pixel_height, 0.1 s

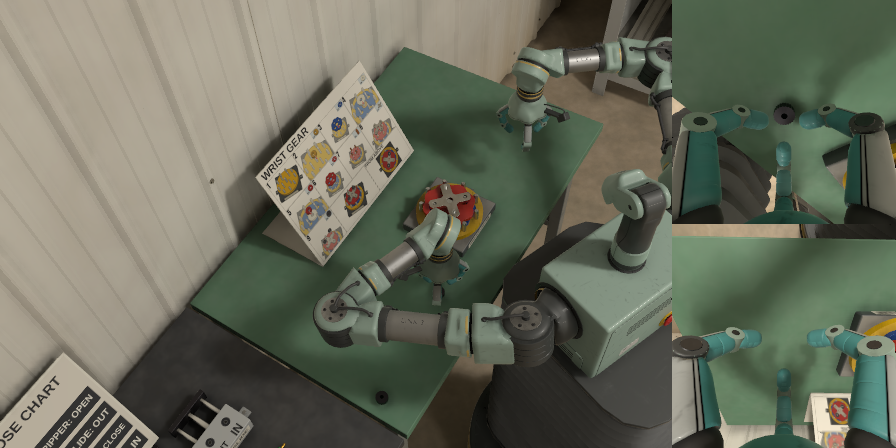R 299 1551 1282, 0 100 0, -89 0 -45, 56, tips 0 -35 137, 31 18 137, -31 18 137. L 66 1638 918, 0 100 0, -77 0 64, 38, tips 0 27 133, 23 -14 133, -23 -13 133. Base. Camera 1676, -9 82 56, 99 11 0

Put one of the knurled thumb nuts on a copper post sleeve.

R523135125500500500499t500500500i500500500m500500500 L439291015500500500501t500500500i500500500m500500500 B500500500
